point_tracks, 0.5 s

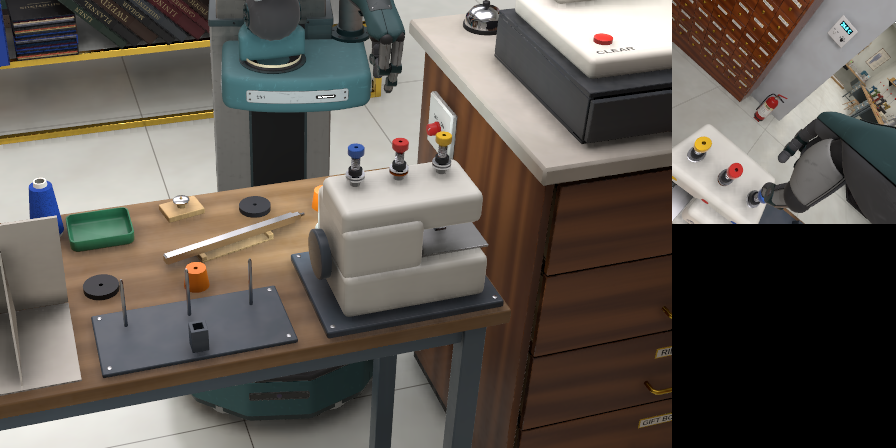R 70 -219 1616, -2 83 56, 29 55 -79, 18, tips 16 23 124, 16 70 125, 6 43 73. Camera 1090, 2 -83 -56
0: (386.1, 0.4, 1.548)
1: (378.1, 70.6, 1.631)
2: (386.3, 81.8, 1.601)
3: (0.016, 0.023, 0.124)
4: (0.016, 0.070, 0.125)
5: (0.006, 0.043, 0.073)

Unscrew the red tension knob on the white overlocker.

0: (391.0, 4.7, 1.549)
1: (382.2, 73.5, 1.634)
2: (392.6, 87.4, 1.597)
3: (0.015, 0.017, 0.124)
4: (0.015, 0.076, 0.125)
5: (0.006, 0.043, 0.075)
